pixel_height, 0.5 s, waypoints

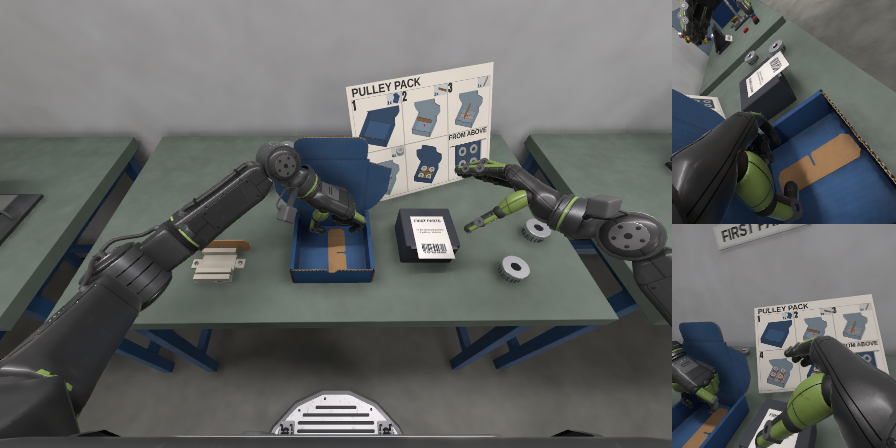R 245 381 364, -77 60 23, 0 -35 94, 96, tips 15 -12 123, 21 106 124, 4 106 125, -13 107 122, -28 104 102. L 2 515 383, 0 100 0, -100 0 -3, 33, tips 16 -14 109, 15 -80 111, 6 -44 74, -10 -40 66, -21 -39 60. Base. Head 0 52. Camera 580, 0 78 62, 100 0 0

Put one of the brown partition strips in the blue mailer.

R465197199500500500500t500500500 L336247001500500500501t499501500i500500500m500500500r500500500l500500500 B500500500
